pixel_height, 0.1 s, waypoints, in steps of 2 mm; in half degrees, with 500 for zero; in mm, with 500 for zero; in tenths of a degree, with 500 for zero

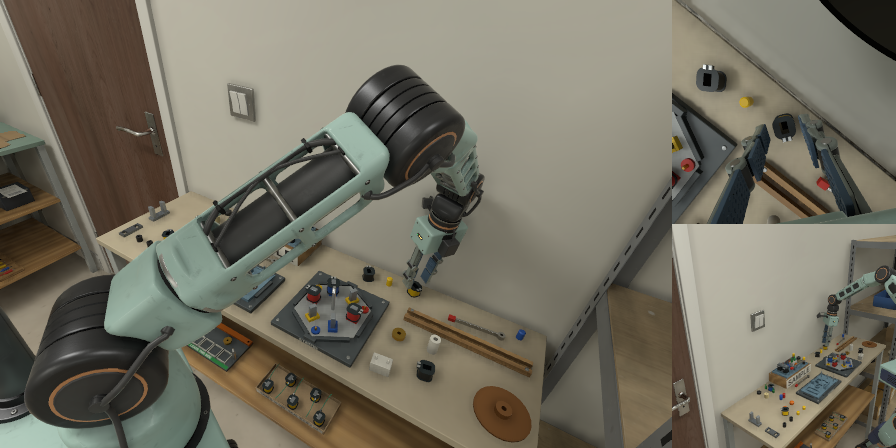R 233 572 628, -7 99 14, 91 0 41, 42. Base. Camera 1467, 3 56 83, 100 -6 0

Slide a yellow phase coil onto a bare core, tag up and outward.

R416281440500498499500
